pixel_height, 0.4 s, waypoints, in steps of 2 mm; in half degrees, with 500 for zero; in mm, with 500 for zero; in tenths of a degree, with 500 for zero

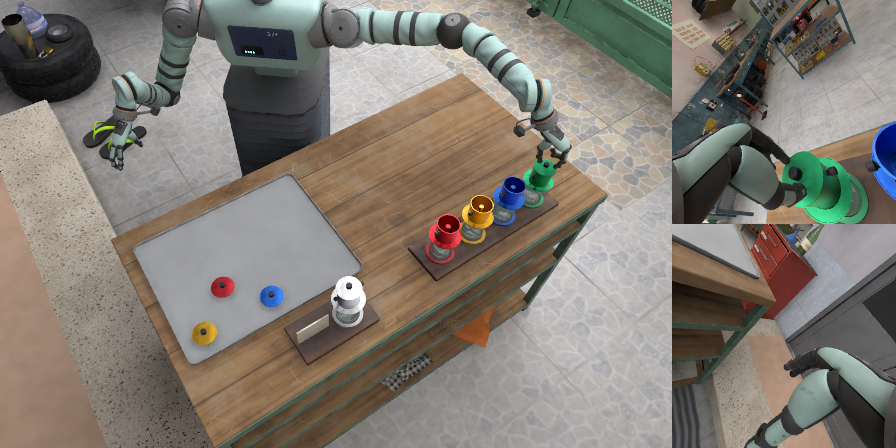R -606 1166 1053, 0 100 0, -44 0 -90, 81, tips 13 -10 103, 18 89 104, 3 90 105. L 558 1035 913, 0 100 0, -88 0 47, 17, tips 12 -19 104, 13 -60 106, 5 -36 62. Base. Camera 1961, 0 82 57, 100 0 0

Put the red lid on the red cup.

R129155397 L551154477500500500499t500500500i500500499m500500500 B500500500
